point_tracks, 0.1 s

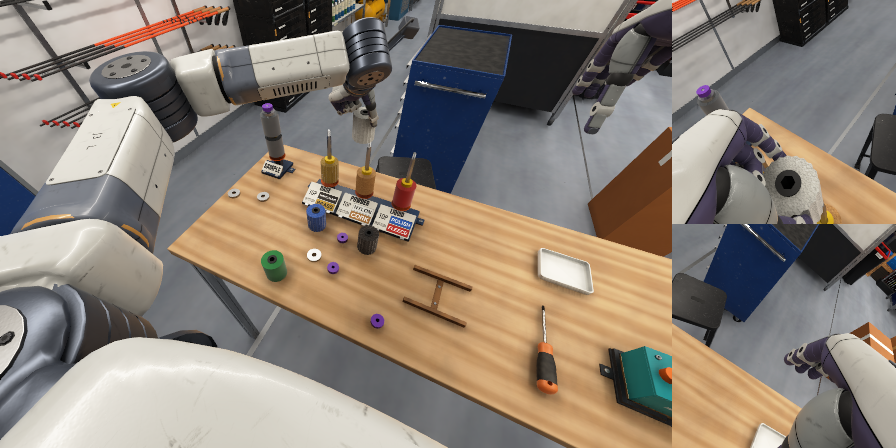R 361 -171 382, 0 63 78, 43 -70 57, 96, tips 15 -12 123, 21 106 124, 4 106 125, -13 107 122, -28 104 102. L 66 -257 631, 34 41 85, 55 65 -53, 33, tips 15 -12 124, 15 -76 125, 7 -45 63, -10 -42 56, -22 -42 51. Base. Head 25 51. Camera 644, 0 -63 -78
0: (670.0, -5.7, 0.289)
1: (593.2, 123.2, 0.349)
2: (584.1, 86.5, 0.415)
3: (0.015, -0.012, 0.123)
4: (0.021, 0.106, 0.124)
5: (0.004, 0.106, 0.125)
6: (-0.013, 0.107, 0.122)
7: (-0.028, 0.104, 0.102)
10: (347.7, 68.2, 0.529)
11: (369.8, 118.9, 0.617)
12: (356.2, 109.1, 0.645)
13: (0.015, -0.012, 0.124)
14: (0.015, -0.076, 0.125)
15: (0.007, -0.045, 0.063)
16: (-0.010, -0.042, 0.056)
17: (-0.022, -0.042, 0.051)
base: (0.000, 0.000, 0.000)
head: (0.441, 0.888)

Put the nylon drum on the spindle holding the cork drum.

0: (670.3, -5.3, 0.289)
1: (593.6, 123.3, 0.349)
2: (584.4, 86.7, 0.415)
10: (356.2, 70.3, 0.542)
11: (374.4, 117.8, 0.635)
12: (364.3, 111.1, 0.654)
13: (0.016, -0.033, 0.121)
14: (0.017, -0.057, 0.121)
16: (-0.011, -0.042, 0.057)
17: (-0.021, -0.041, 0.052)
